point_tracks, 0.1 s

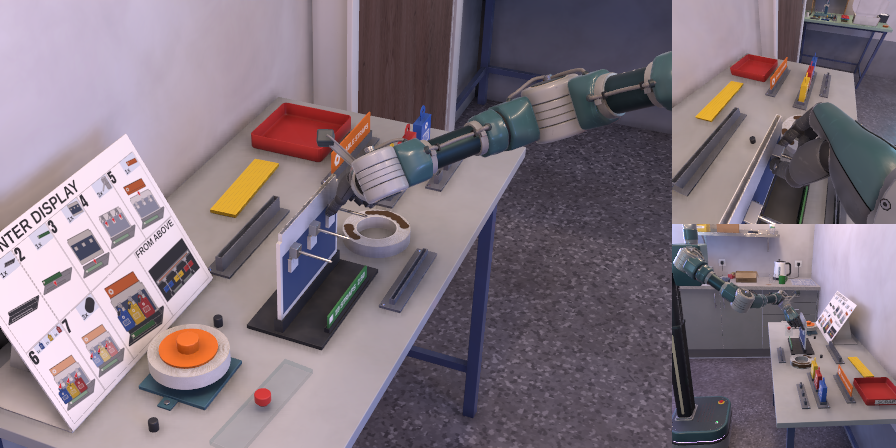R 0 -33 1792, -49 55 67, 39 -55 74, 8, tips 16 30 124, 16 61 126, 7 45 63, -10 43 56, -22 42 50. Base. Camera 1893, 0 -84 -55
0: (371.1, 162.1, 1.711)
1: (331.8, 207.9, 1.781)
2: (338.0, 199.3, 1.802)
3: (0.016, 0.030, 0.124)
4: (0.016, 0.061, 0.126)
5: (0.007, 0.045, 0.063)
6: (-0.010, 0.043, 0.056)
7: (-0.022, 0.042, 0.050)
base: (0.000, 0.000, 0.000)

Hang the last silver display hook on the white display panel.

0: (371.0, 162.3, 1.711)
1: (331.5, 208.2, 1.781)
2: (338.1, 199.2, 1.802)
3: (0.016, 0.029, 0.123)
4: (0.015, 0.062, 0.125)
7: (-0.021, 0.041, 0.051)
